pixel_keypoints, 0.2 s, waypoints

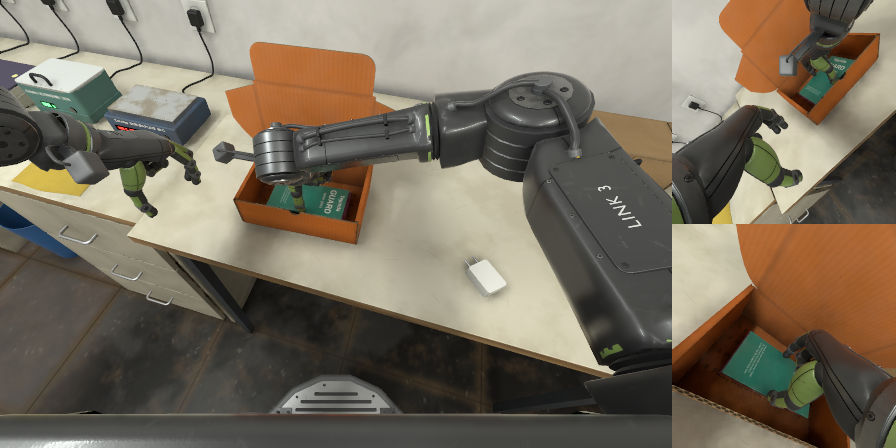R -60 -64 624, 3 57 82, 23 -80 55, 40, tips 15 9 124, 15 83 125, 6 45 63, -10 42 56, -22 42 51. L -272 -53 496, 0 58 82, -51 70 -50, 70, tips 15 -4 124, 24 -89 125, 6 -89 125, -10 -40 66, -21 -39 59. Base. Head 0 55. Camera 516, 0 -57 -82

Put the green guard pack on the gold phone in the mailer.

R463385502467465508473441495t501514499i501488499m500500500r500500500l500500500 L297362504316477505355427500t500500500i500500500r500500500l500500499 B500500500 E499499
